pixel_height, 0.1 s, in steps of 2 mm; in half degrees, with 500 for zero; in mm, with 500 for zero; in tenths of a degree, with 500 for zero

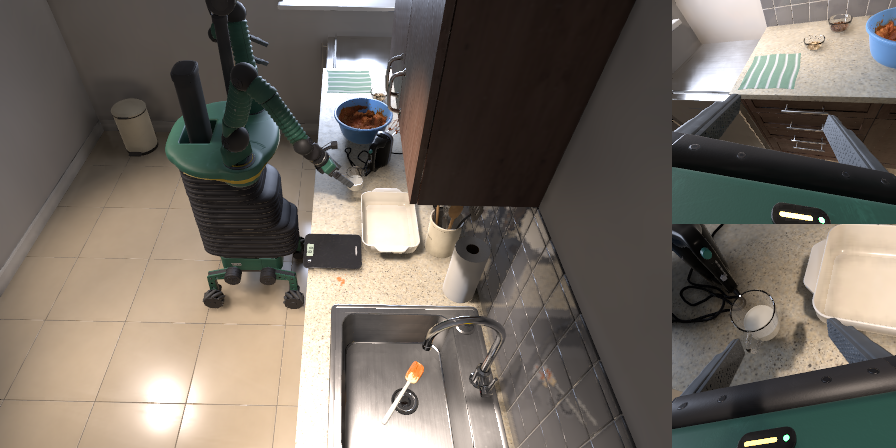R 44 1222 1420, 59 77 26, 41 0 -91, 110. L -346 1095 2208, 83 49 25, 6 37 -93, 110. Base. Camera 2264, 1 73 68, 100 -1 0

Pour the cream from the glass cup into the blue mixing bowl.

R343175521500500500500 L265053585500500500500 B500520500
